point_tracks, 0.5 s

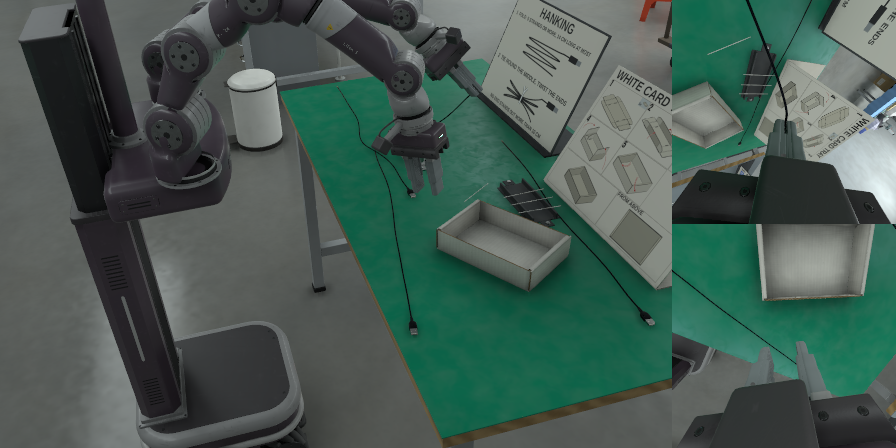R 171 -73 1232, 25 81 53, 79 15 -60, 30. L 298 -291 1427, 70 66 27, 68 -73 0, 2. Base. Camera 838, -7 -82 -56
0: (414.7, 126.8, 1.169)
1: (414.9, 182.6, 1.247)
2: (438.2, 185.7, 1.217)
10: (436.1, 47.7, 1.395)
11: (476.4, 84.6, 1.427)
12: (469.5, 92.0, 1.427)
base: (0.000, 0.000, 0.000)

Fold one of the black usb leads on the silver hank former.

0: (415.1, 127.2, 1.168)
1: (415.3, 182.9, 1.247)
2: (438.6, 186.1, 1.217)
10: (444.1, 129.7, 1.443)
11: (487.9, 160.6, 1.459)
12: (482.1, 167.7, 1.460)
